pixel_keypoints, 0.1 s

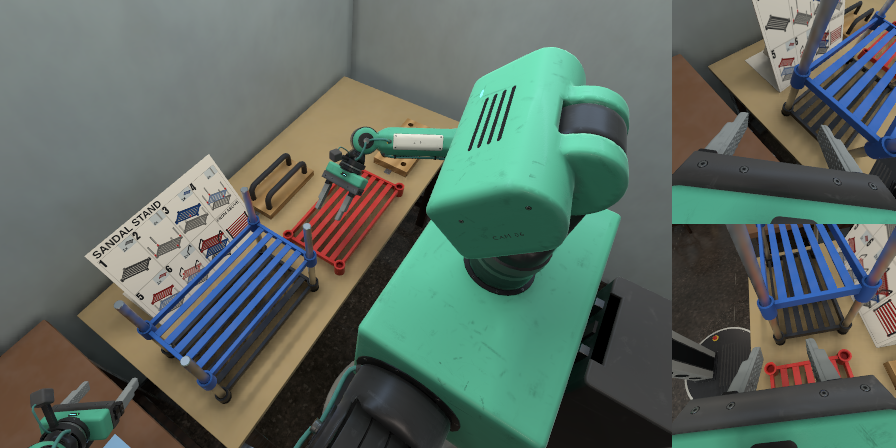R -19 -37 1053, -45 88 18, -81 -48 33, 56. L -467 335 793, -4 -24 97, 100 -6 3, 90. Base. Camera 1074, 0 -58 -82

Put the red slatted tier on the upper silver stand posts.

R516417546513487541482461550 L237808500 B500500500
